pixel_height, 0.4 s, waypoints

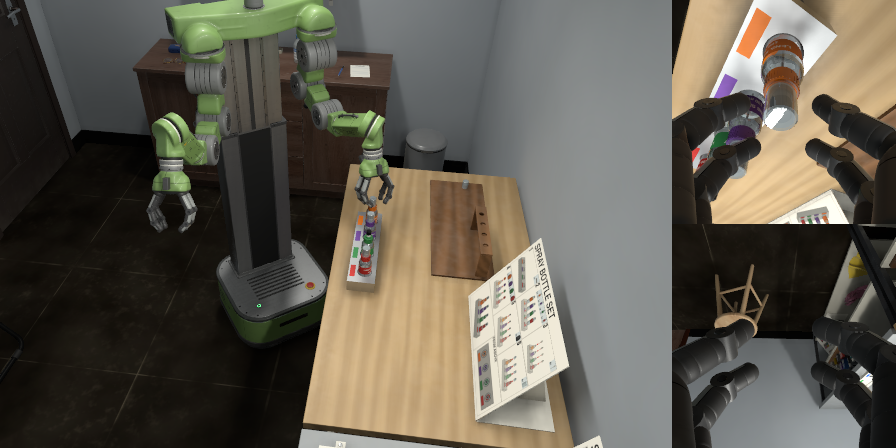R -420 965 1120, -2 87 -50, 100 0 -4, 40, tips 18 -28 146, 18 28 147, -18 28 146, -18 -28 146. L 152 1110 1435, 10 96 -25, 92 1 40, 43, tips 19 27 147, 18 -32 147, -18 -25 147, -18 25 147. Base. Camera 1254, 1 65 76, 100 -2 0

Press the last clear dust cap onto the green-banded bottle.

R172225288500501500501t500499500i500501500m500500500r500500500 L381190173500500500495t500500500i500505500m500499500r500501500 B500500500
